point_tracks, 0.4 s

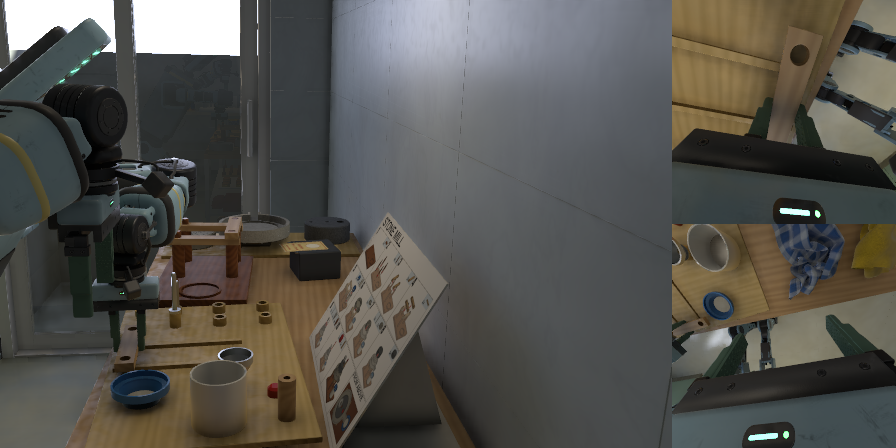R -292 78 805, -3 97 24, 13 24 -96, 110. L -377 218 1212, -3 97 24, -98 2 -19, 31. Base. Camera 1358, 3 -97 -24
0: (88.5, 190.4, 0.777)
1: (104.9, 271.2, 0.868)
2: (81.2, 307.1, 0.742)
10: (124.9, 280.3, 1.183)
11: (113.7, 343.5, 1.207)
12: (142.8, 341.9, 1.217)
base: (0.000, 0.000, 0.000)

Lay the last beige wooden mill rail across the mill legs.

0: (88.4, 190.4, 0.777)
1: (104.8, 271.2, 0.867)
2: (81.1, 307.1, 0.742)
10: (123.0, 243.5, 1.167)
11: (120.6, 307.9, 1.194)
12: (132.1, 307.4, 1.198)
